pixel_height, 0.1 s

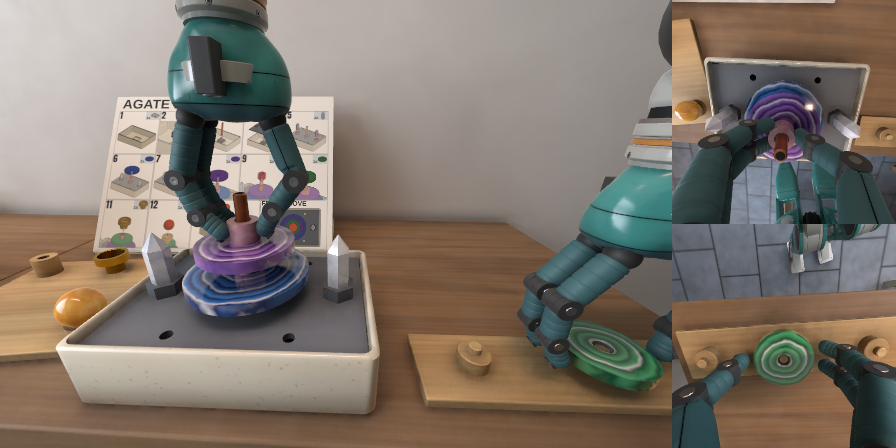R 229 171 169, 0 100 0, -100 0 6, 77, tips 0 -48 146, 12 46 147, -12 46 147. L -83 81 224, -3 100 1, 100 3 -4, 19, tips 0 18 144, 12 -18 146, -12 -18 146. Base. Head -9 21. Camera 210, 0 35 94, 100 0 0

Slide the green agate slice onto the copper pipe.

R605342038500500500497t500504500i500497500m500496500 L245221128500500500485t500492498i500507498m500506498
